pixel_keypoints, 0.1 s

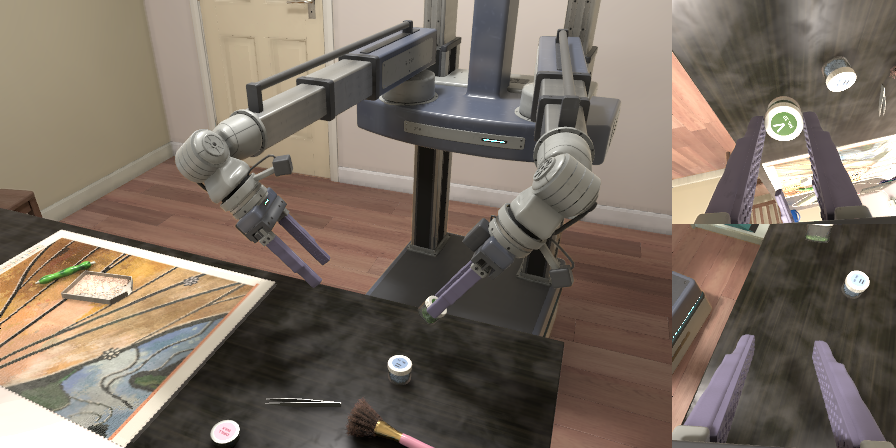R -29 67 854, 68 69 24, -20 49 -85, 50. L 150 112 796, -54 66 52, -40 33 -85, 32. Camera 1227, -4 -87 -49

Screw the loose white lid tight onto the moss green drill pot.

R460497462520561464512600462 L663522489593597503596586469
